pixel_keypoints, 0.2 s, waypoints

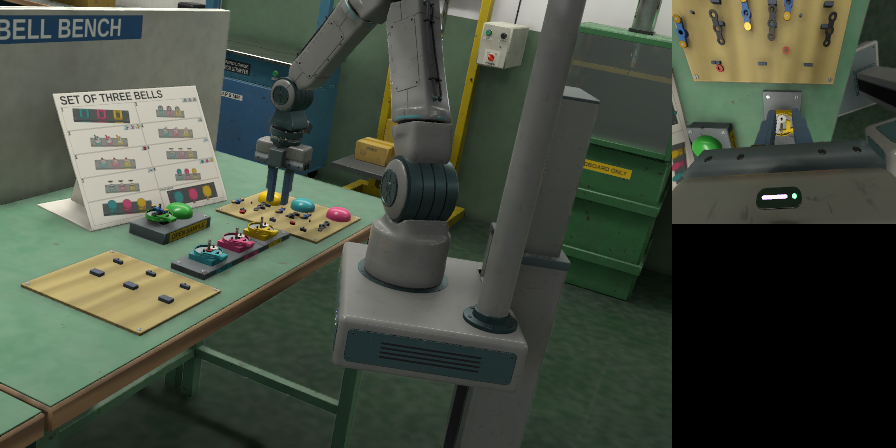R -125 -57 1691, -16 93 32, 93 25 -28, 22. Base. Camera 595, 15 -93 -32

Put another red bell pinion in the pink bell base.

R462377530445452529462459530 B500500500
